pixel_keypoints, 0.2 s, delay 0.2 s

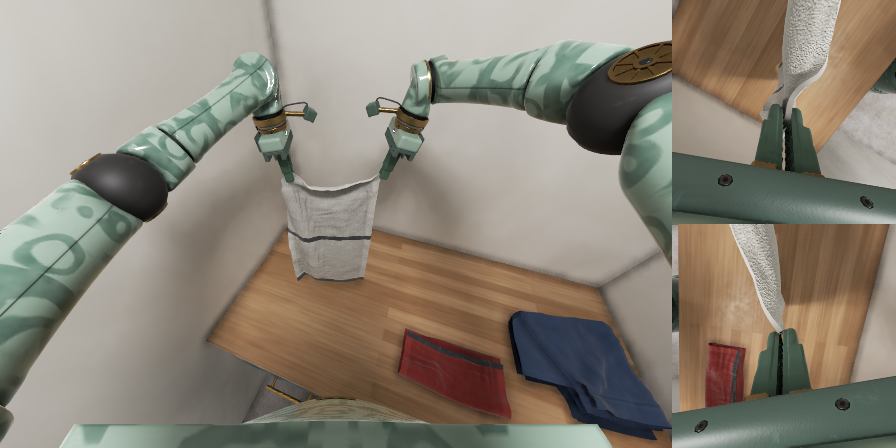R 124 -130 573, -26 67 69, 0 -72 70, 2. L -118 -123 571, 15 70 70, 0 71 -71, 5. Base. Head 0 46. Camera 1617, 0 -70 -72

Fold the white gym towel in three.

R569354497548425502546419493 L437356497452429503454423493 B500500500
